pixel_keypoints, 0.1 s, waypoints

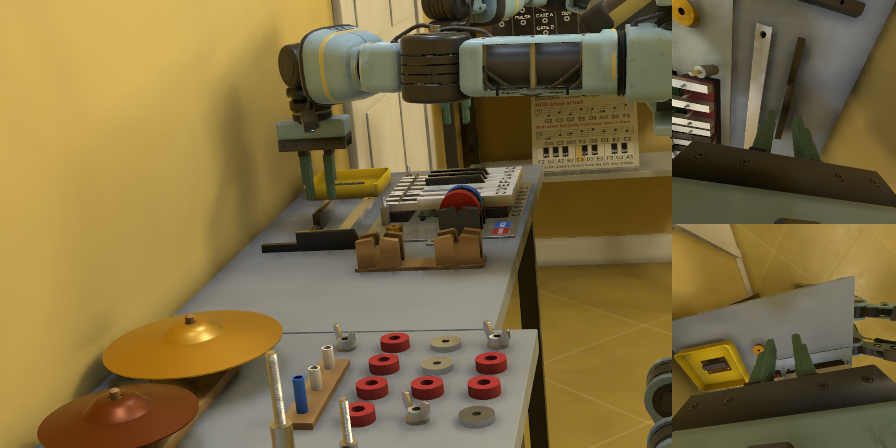R 218 -194 2026, 10 96 26, 97 -3 -26, 23. L -25 -52 1815, 10 96 26, -96 3 26, 24. Base. Camera 468, -11 -96 -26

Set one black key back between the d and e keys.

R614240500607340500630338500 L477356503472464503498463503 B500500500
